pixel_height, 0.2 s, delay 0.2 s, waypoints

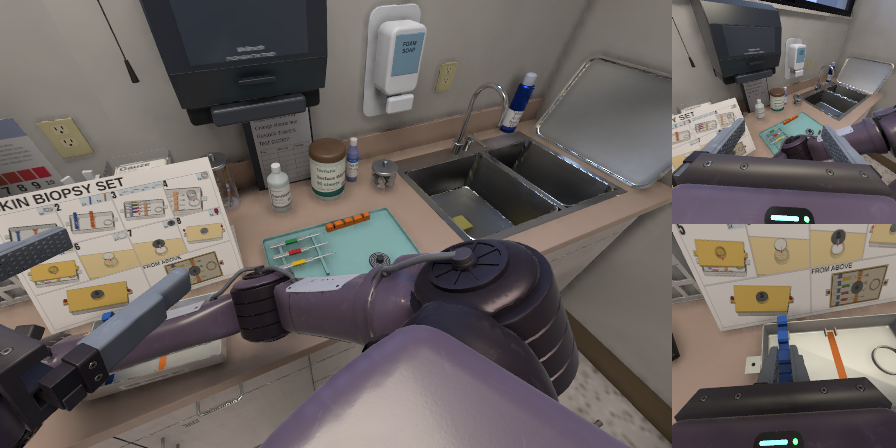R -457 558 224, -22 65 73, 96 0 29, 15. L -177 183 136, 29 29 91, 95 5 -31, 110. Base. Head -53 45. Camera 625, 0 71 70, 100 0 0

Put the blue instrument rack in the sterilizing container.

R100346056501501500485 L109263442500500500500 B500500500
